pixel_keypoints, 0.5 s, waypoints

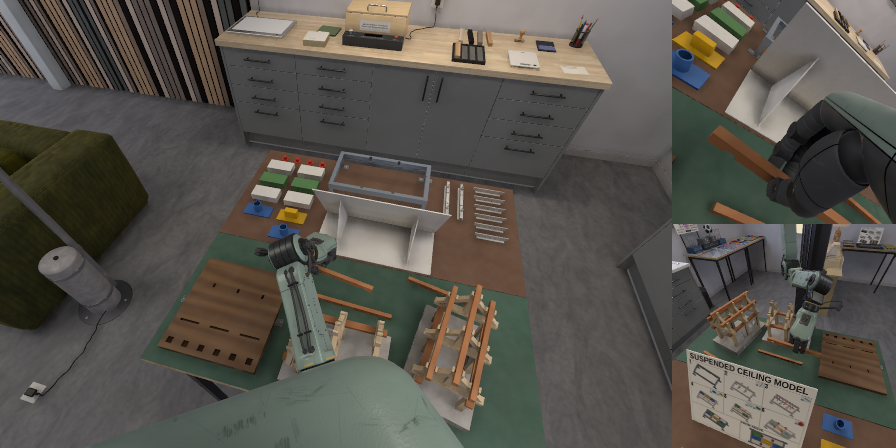R -51 123 950, 8 66 75, 41 -70 58, 7, tips 20 42 148, 31 68 150, 9 69 150, -13 51 68. Base. Head 72 50. Camera 947, 0 -64 -76

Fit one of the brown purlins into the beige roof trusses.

R480559332486603353488594350t502511497i499494498m499494498r500500500 B500500500 E499500
